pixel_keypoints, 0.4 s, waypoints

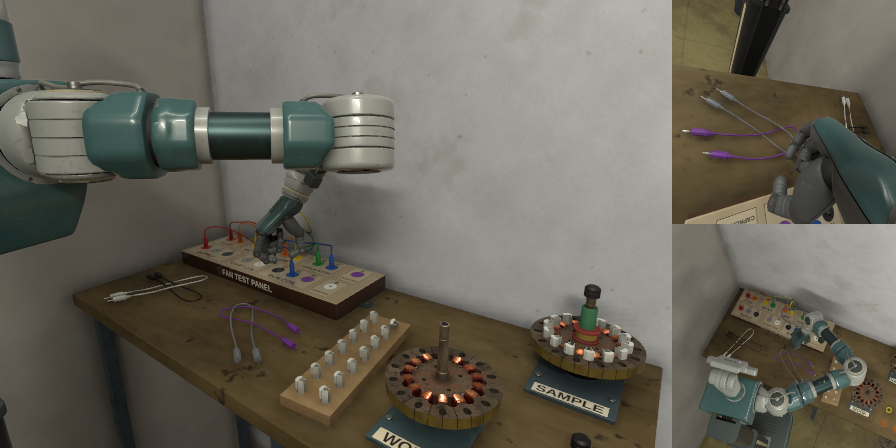R -109 80 883, 20 94 27, -95 25 -17, 12, tips 18 28 107, 17 66 108, 6 43 74, -10 40 66, -21 39 59. Base. Camera 439, -3 -96 -28

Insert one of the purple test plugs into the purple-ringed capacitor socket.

R433479497457559474439568463t500500500i500501500m499500500r500500500l500500500 B500500500
